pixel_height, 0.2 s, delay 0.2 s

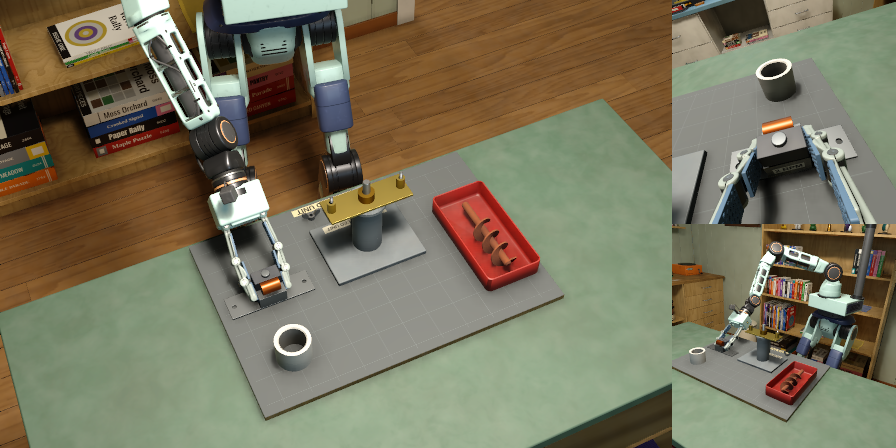R -166 1346 993, 33 57 -75, -91 0 -41, 51. Base. Camera 1388, -2 77 64, 100 3 0

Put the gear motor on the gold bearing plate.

R262256121500500500490 B500500500
